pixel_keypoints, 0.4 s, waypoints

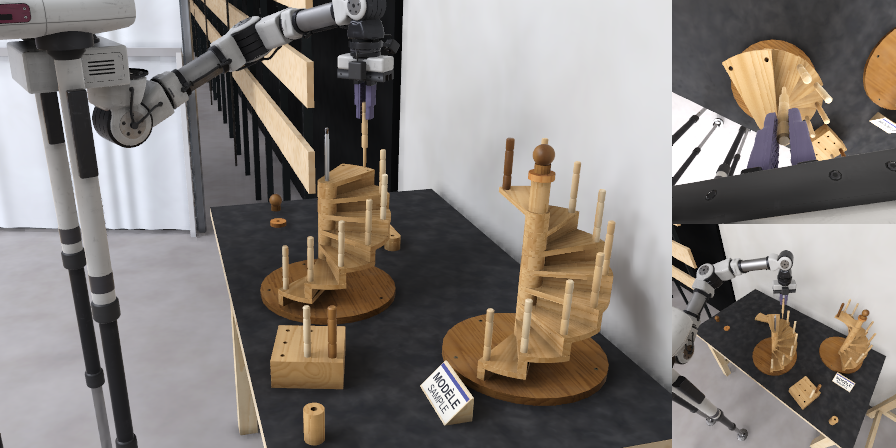R 63 -239 1543, 1 93 36, 85 18 -49, 12. Base. Camera 746, 0 -93 -36

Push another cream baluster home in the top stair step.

R531253534528333531535334535 B500500500
